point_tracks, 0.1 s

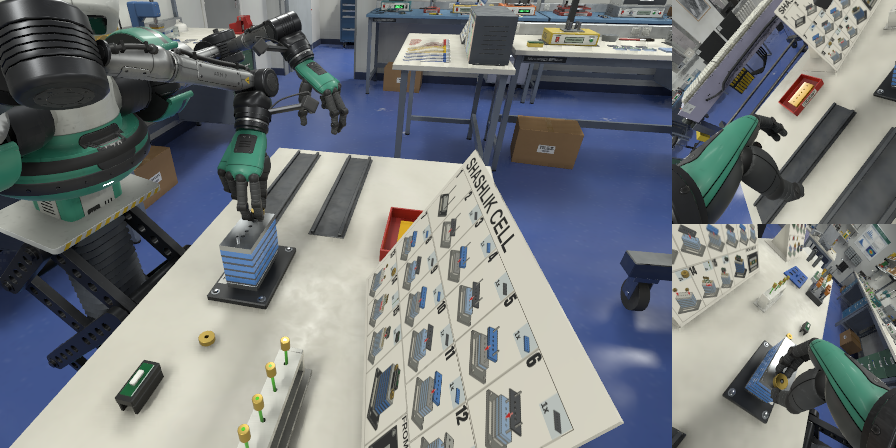R -143 -28 735, 0 84 54, -14 54 -83, 23, tips 16 28 125, 25 66 125, 6 66 126, -10 42 56, -22 42 51. L -38 -233 936, 0 84 54, -84 -30 46, 77, tips 15 -1 124, 24 -93 125, 7 -93 126, -10 -40 66, -22 -39 59. Base. Camera 496, 0 -84 -54
0: (249.2, 145.7, 0.670)
1: (260.4, 201.9, 0.753)
2: (253.2, 213.7, 0.717)
3: (0.016, 0.028, 0.125)
4: (0.025, 0.066, 0.125)
5: (0.006, 0.066, 0.126)
6: (-0.010, 0.042, 0.056)
7: (-0.022, 0.042, 0.051)
10: (317.9, 68.8, 0.871)
11: (302.2, 119.1, 0.958)
12: (336.3, 126.8, 0.914)
13: (0.015, -0.001, 0.124)
14: (0.024, -0.093, 0.125)
15: (0.007, -0.093, 0.126)
16: (-0.010, -0.040, 0.066)
17: (-0.022, -0.039, 0.059)
base: (0.000, 0.000, 0.000)

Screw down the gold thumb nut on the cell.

0: (248.6, 145.6, 0.669)
1: (254.1, 201.4, 0.753)
2: (258.4, 214.1, 0.715)
3: (0.016, 0.026, 0.124)
4: (0.025, 0.067, 0.125)
5: (0.006, 0.069, 0.126)
7: (-0.021, 0.042, 0.051)
10: (317.5, 68.5, 0.870)
11: (301.9, 118.9, 0.958)
12: (336.1, 126.5, 0.913)
13: (0.015, 0.000, 0.124)
16: (-0.010, -0.041, 0.065)
17: (-0.021, -0.039, 0.059)
